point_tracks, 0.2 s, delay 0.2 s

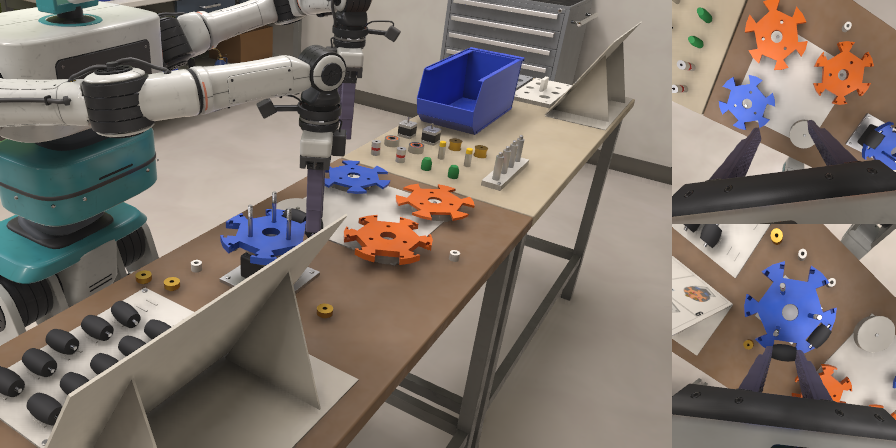R -37 -11 1112, -6 88 48, 5 -48 88, 43. L 16 -207 1352, -6 88 48, 6 48 -87, 87. Base. Camera 1520, 6 -87 -48
0: (316.5, 151.7, 1.054)
1: (312.2, 225.4, 1.084)
2: (315.0, 208.3, 1.139)
10: (346.6, 66.9, 1.295)
11: (344.5, 133.0, 1.306)
12: (341.0, 115.2, 1.399)
base: (0.000, 0.000, 0.000)

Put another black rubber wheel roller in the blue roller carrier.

0: (316.3, 155.7, 1.058)
1: (312.0, 227.6, 1.092)
2: (314.8, 212.9, 1.139)
